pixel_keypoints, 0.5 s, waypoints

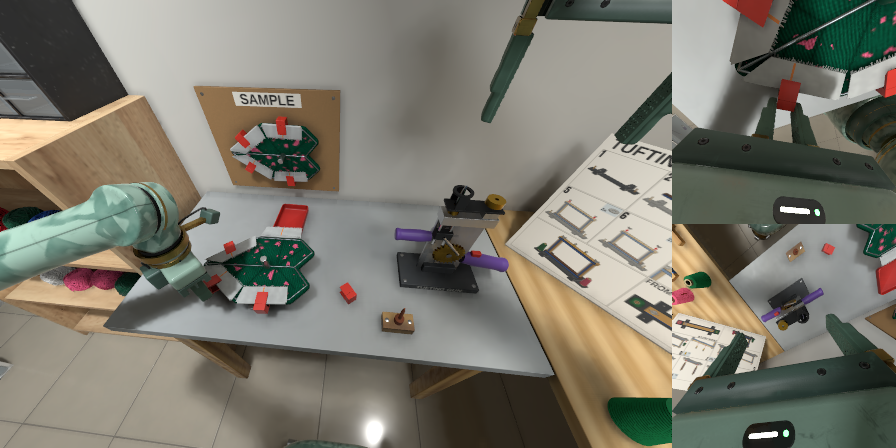R 222 -107 227, 0 68 73, -91 -30 28, 110. L -269 130 451, -2 70 72, 75 48 -46, 21. Base. Head 5 47. Camera 477, 0 -69 -73

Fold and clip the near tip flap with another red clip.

R853095503 L321563484370604526365594505 B500500500
